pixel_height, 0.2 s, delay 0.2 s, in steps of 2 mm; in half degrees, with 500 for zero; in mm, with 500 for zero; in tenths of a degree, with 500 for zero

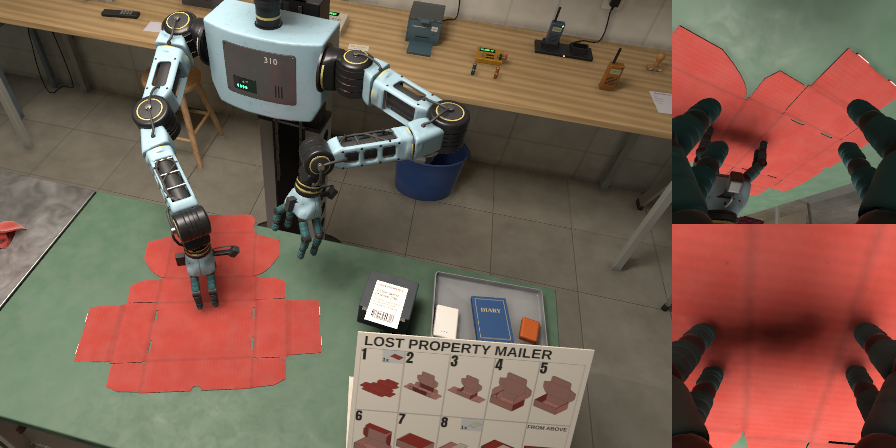R -271 1047 742, 0 100 0, 20 0 -98, 98, tips 19 -57 131, 19 58 130, -19 58 130, -19 -58 131. L -54 911 784, -21 96 -20, 61 -3 -79, 90, tips 19 53 131, 19 -53 131, -19 -53 131, -19 52 131. Base. Camera 1882, 3 74 67, 100 -5 0

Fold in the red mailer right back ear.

R203284416500432500498t500501500i500498501m500497501r500502501 L293237486500500500500t500500500i500500500m500500500r500500500 B500500500
